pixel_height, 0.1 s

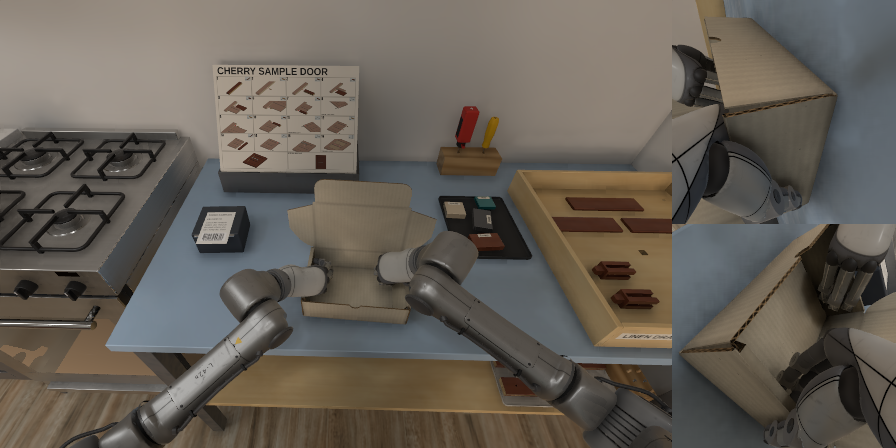R 154 636 458, 31 83 46, -95 23 23, 23, tips 16 33 136, 27 74 137, 6 71 134, -13 63 128. L -62 640 483, -4 56 83, -100 -9 2, 4, tips 17 -42 135, 25 -62 135, 6 -62 132, -11 -61 130. Base. Camera 670, 0 70 71, 100 0 0

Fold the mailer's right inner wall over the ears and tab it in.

R400278032500501499477t505528492i499495499m500490497r501488494 L310272024500500501496t500464482i497520491m500503499r500503499 B500500500
